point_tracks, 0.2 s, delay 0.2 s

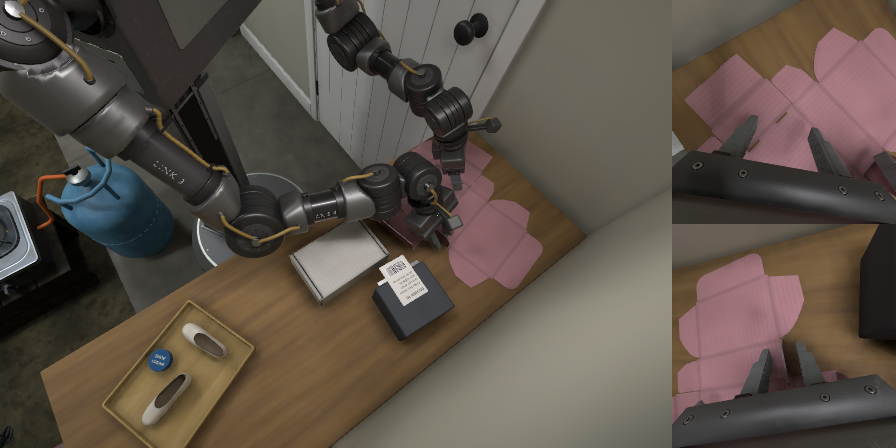R 243 30 802, 44 58 68, -68 72 -17, 34. L 300 -127 860, 38 45 80, -18 89 -42, 70. Base. Camera 767, 2 -42 -91
0: (427.2, 203.7, 0.720)
1: (448.4, 227.6, 0.807)
2: (433.5, 244.7, 0.798)
10: (451.3, 139.8, 0.763)
11: (456.4, 186.9, 0.841)
12: (457.7, 156.4, 0.878)
base: (0.000, 0.000, 0.000)

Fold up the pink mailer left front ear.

0: (427.4, 204.0, 0.721)
1: (443.9, 233.1, 0.804)
2: (438.4, 239.5, 0.801)
10: (451.2, 140.0, 0.764)
11: (456.3, 187.0, 0.842)
12: (457.6, 156.6, 0.879)
